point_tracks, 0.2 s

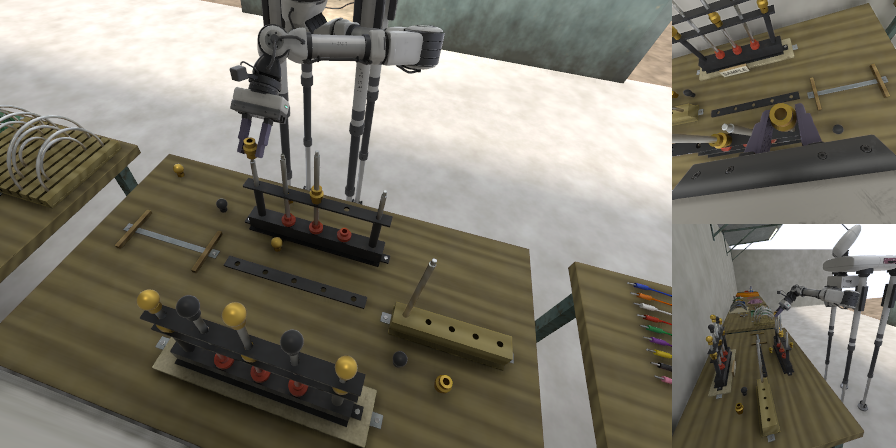R -187 -162 723, -24 96 12, -96 -26 14, 32. Base. Camera 1556, 5 -62 -78
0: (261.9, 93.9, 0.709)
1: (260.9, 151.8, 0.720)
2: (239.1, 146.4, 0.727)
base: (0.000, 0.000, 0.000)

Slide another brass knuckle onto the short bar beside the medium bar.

0: (261.9, 97.2, 0.716)
1: (254.3, 152.9, 0.729)
2: (245.9, 150.8, 0.732)
